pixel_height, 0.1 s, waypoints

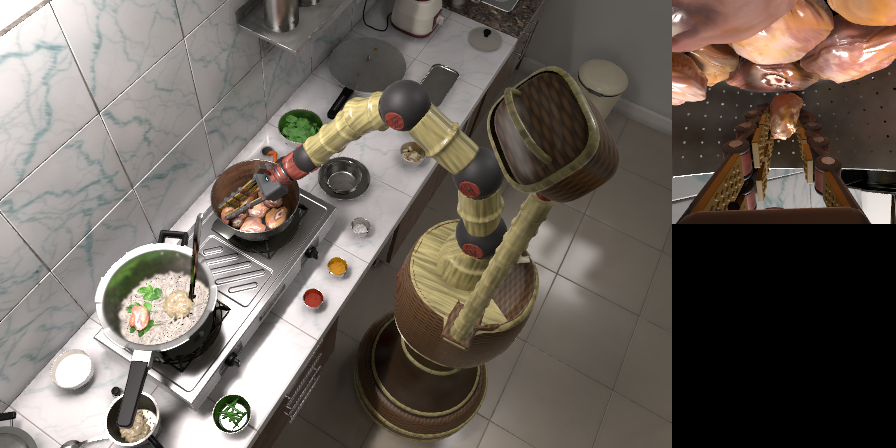R -241 1407 891, -80 50 -33, 39 1 -92, 23. Base. Camera 1618, 4 85 52, 100 -4 0

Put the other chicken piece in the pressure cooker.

R229203242499499499495 B500500500
